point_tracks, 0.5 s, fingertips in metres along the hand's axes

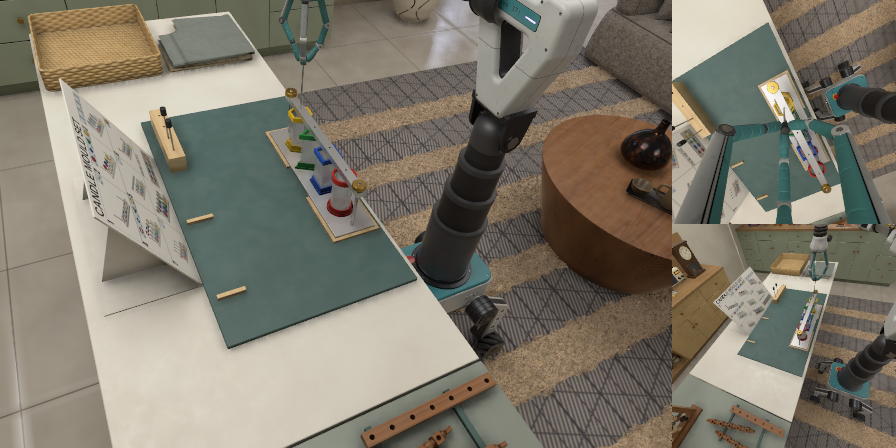R -76 -385 1180, -9 69 72, 86 42 -29, 9, tips 0 -10 199, 11 7 199, -8 5 199. Base. Camera 1664, 10 -68 -73
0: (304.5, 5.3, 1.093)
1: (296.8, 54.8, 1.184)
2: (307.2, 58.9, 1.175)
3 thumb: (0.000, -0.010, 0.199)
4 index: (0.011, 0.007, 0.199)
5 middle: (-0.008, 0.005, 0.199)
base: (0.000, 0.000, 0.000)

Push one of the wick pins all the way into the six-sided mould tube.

0: (304.6, 8.7, 1.099)
1: (298.5, 58.4, 1.188)
2: (305.7, 61.2, 1.182)
3 thumb: (0.000, 0.001, 0.195)
4 index: (-0.005, -0.003, 0.193)
5 middle: (0.006, -0.002, 0.193)
